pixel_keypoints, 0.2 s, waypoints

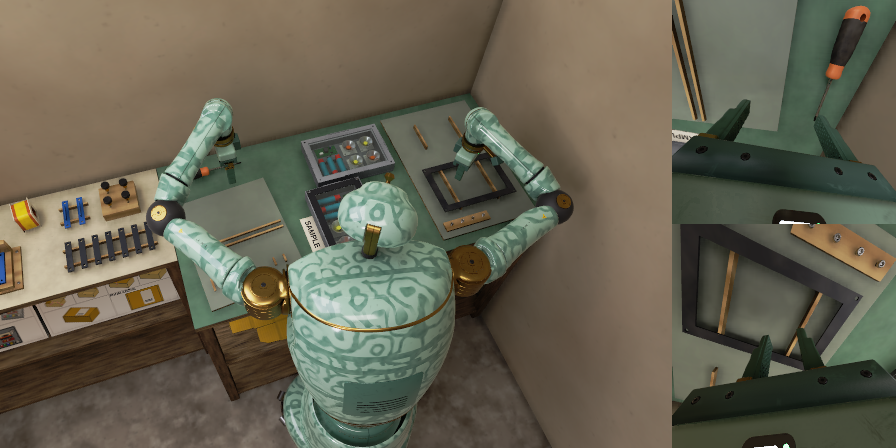R 380 -158 1612, -5 53 85, -56 69 -46, 36. L -312 -165 1540, -5 53 84, -35 -80 49, 90. Base. Camera 2138, 5 -53 -85

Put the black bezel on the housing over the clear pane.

R654392496642420497642441494 L387372501387392501396435501 B500500500
